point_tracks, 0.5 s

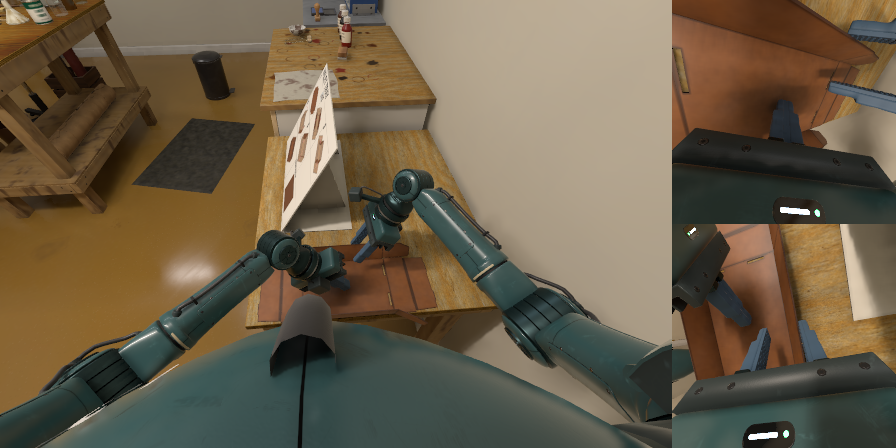R 52 61 673, -47 65 60, -9 -71 69, 41. L 18 138 652, 59 44 68, 80 -43 -41, 0. Base. Head -5 50. Camera 605, 0 -64 -77
0: (385.9, 214.9, 0.600)
1: (358.8, 258.7, 0.652)
2: (355.1, 238.9, 0.694)
10: (309.2, 265.3, 0.570)
11: (346.6, 281.7, 0.647)
12: (339.5, 284.7, 0.656)
base: (0.000, 0.000, 0.000)
head: (-0.082, 0.879)

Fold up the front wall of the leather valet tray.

0: (389.6, 232.7, 0.581)
1: (361.6, 276.5, 0.632)
2: (357.4, 255.2, 0.674)
10: (310.3, 268.2, 0.578)
11: (346.5, 284.4, 0.656)
12: (339.5, 287.2, 0.664)
